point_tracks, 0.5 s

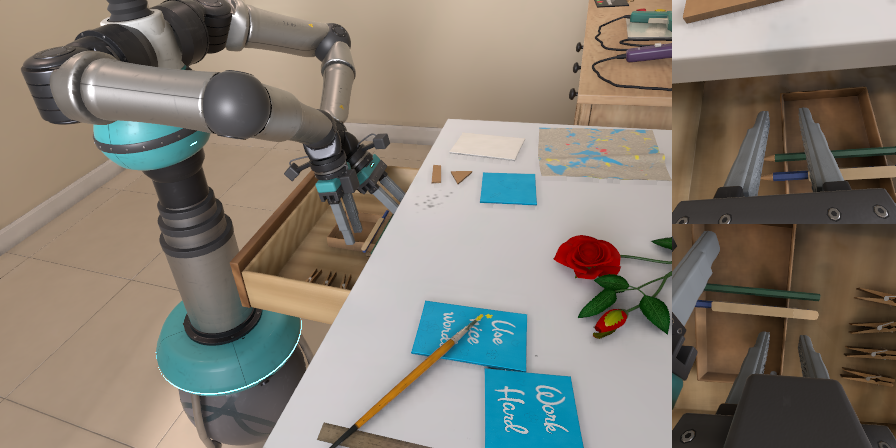R 34 17 1045, 30 83 47, -39 56 -73, 32. L 153 -23 1088, 72 68 14, -38 55 -75, 32. Camera 642, -12 -82 -55
0: (334.0, 179.7, 0.988)
1: (356.7, 224.3, 1.064)
2: (347.4, 239.0, 1.026)
10: (367.5, 171.9, 1.071)
11: (404.7, 218.7, 1.069)
12: (411.4, 205.5, 1.107)

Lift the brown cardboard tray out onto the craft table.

0: (335.1, 190.1, 1.002)
1: (357.4, 233.4, 1.078)
2: (348.4, 248.3, 1.040)
10: (370.6, 181.5, 1.081)
11: (407.4, 227.8, 1.079)
12: (414.0, 214.4, 1.118)
